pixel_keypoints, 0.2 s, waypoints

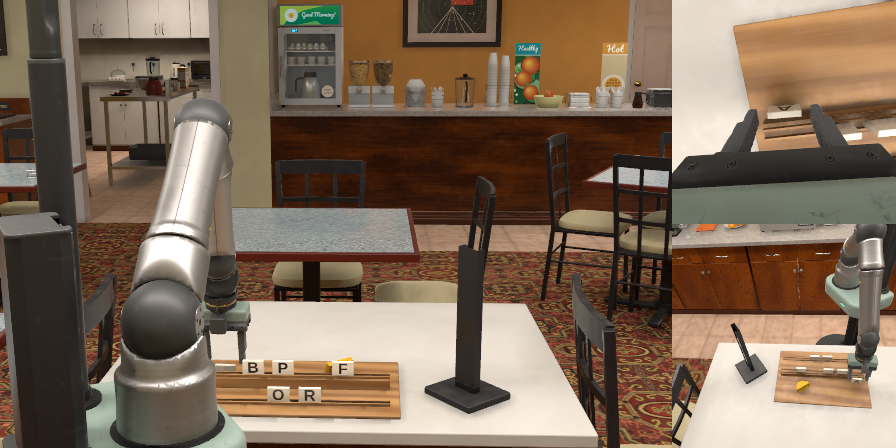R -234 278 1823, 2 92 38, 100 2 -9, 62. Base. Camera 729, -1 -98 -22

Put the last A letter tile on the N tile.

R385631503371704502408706502 B500500500
